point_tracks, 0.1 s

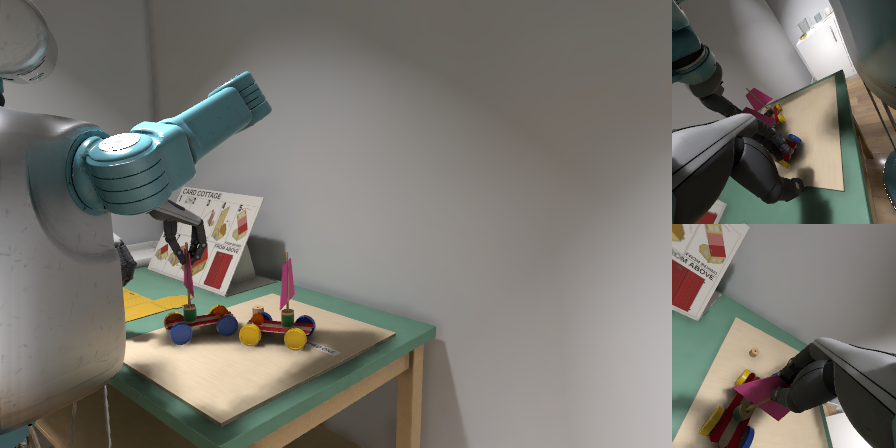R -324 74 1103, 5 98 20, 91 -12 39, 0, tips 16 39 124, 21 52 125, 4 53 125. L -480 123 1068, 10 99 13, -99 9 7, 39, tips 14 -20 124, 21 -73 125, 4 -73 125. Base. Camera 462, 0 -98 -18
0: (180.3, 202.6, 1.080)
1: (181.5, 257.7, 1.100)
2: (190.9, 256.3, 1.107)
3: (0.016, 0.039, 0.124)
4: (0.021, 0.052, 0.125)
5: (0.004, 0.053, 0.125)
10: (98.4, 225.0, 1.053)
11: (94.0, 282.2, 1.070)
12: (120.7, 280.1, 1.066)
13: (0.014, -0.020, 0.124)
14: (0.021, -0.073, 0.125)
15: (0.004, -0.073, 0.125)
base: (0.000, 0.000, 0.000)

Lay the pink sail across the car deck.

0: (180.5, 207.4, 1.081)
1: (181.8, 262.2, 1.101)
2: (191.2, 260.8, 1.109)
3: (0.016, 0.050, 0.120)
4: (0.021, 0.046, 0.123)
5: (0.004, 0.049, 0.123)
10: (98.4, 225.0, 1.053)
11: (94.0, 282.2, 1.071)
12: (120.7, 280.0, 1.066)
13: (0.015, -0.019, 0.124)
